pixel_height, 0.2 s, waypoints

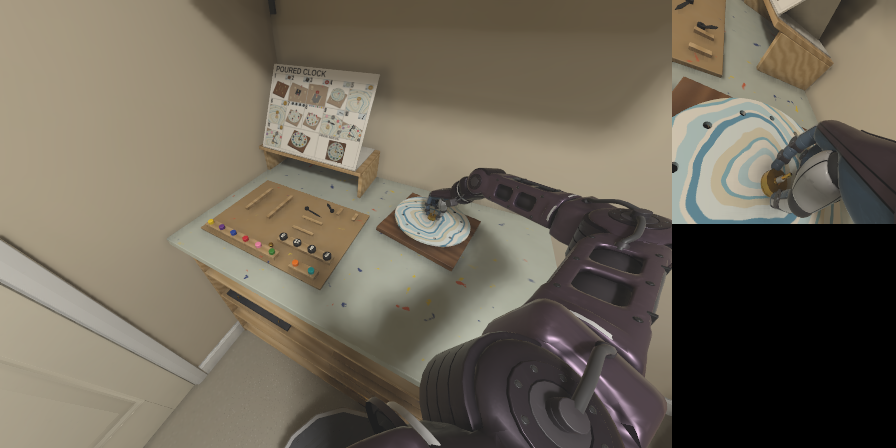R 307 470 535, 0 100 -1, -36 0 93, 8, tips 5 25 105, 20 53 106, 6 38 58, -9 35 52, -18 34 47. Base. Head -34 44. Camera 530, 0 69 72, 100 0 0

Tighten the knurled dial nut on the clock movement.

R432214060500500500492t510513496i495488496m500500499r500500500l500500500 B500500500
